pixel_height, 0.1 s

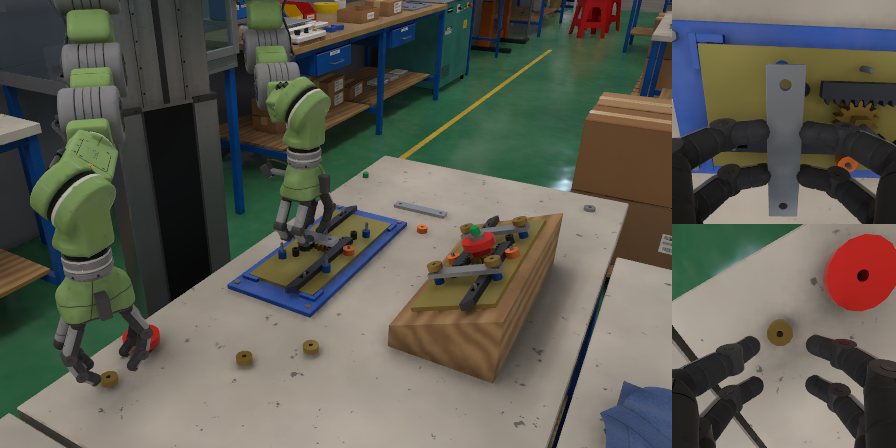R -314 547 651, 0 100 0, 83 0 56, 35, tips 19 -26 146, 18 25 146, -18 25 146, -18 -26 146. L -53 524 974, 0 100 1, 49 -1 87, 19, tips 18 18 130, 18 -17 130, -18 -17 130, -18 18 130. Base. Camera 598, 0 45 89, 100 0 0

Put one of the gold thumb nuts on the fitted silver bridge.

R107367041500500500499t500500500i500500500m500500500r500501500 L303241066500501500485t500496498i500509496m500510496r500488494 B500500500
